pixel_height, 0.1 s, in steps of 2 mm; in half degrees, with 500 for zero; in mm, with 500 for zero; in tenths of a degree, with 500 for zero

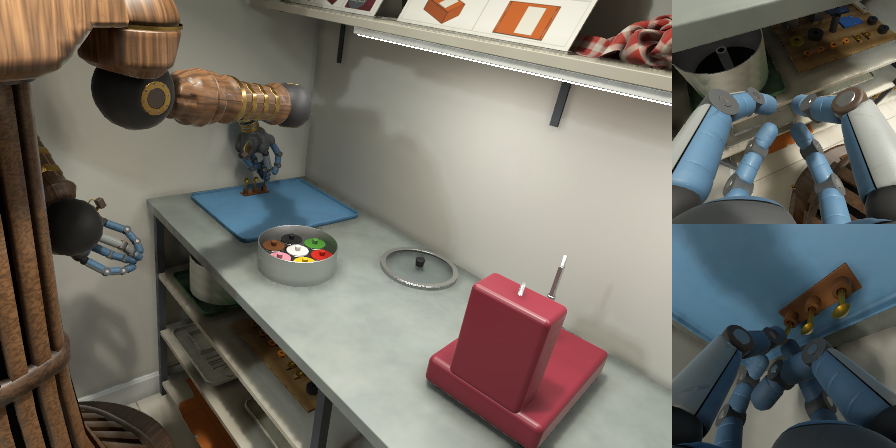R -177 611 1651, 27 94 22, -63 0 78, 0, tips 0 -11 179, -26 0 121, 0 8 178, -40 0 179. L -473 733 1218, 84 49 23, 52 -60 -61, 29, tips 0 25 178, 24 0 178, 0 -24 178, -24 0 178. Base. Camera 1495, 5 42 91, 99 -12 0

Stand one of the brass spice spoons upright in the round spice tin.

R263172447t500510494i500500500m501488493r501500501 L132257381500500500501i500500500m500500500r500500500 B500500500
